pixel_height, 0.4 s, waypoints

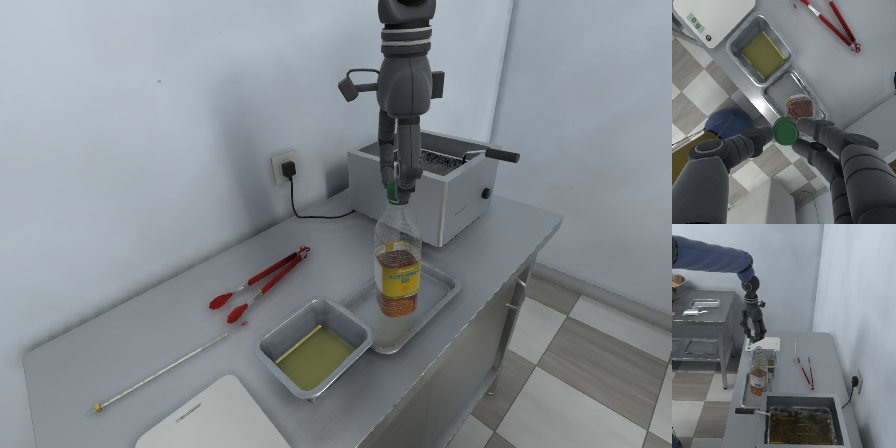R 80 237 470, -1 100 0, -1 0 100, 25, tips 0 -25 176, 15 25 177, -15 22 178. Camera 551, -4 54 84, 100 8 0

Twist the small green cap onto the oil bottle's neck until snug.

R400163325500477500486t500519493i500486495m500484495
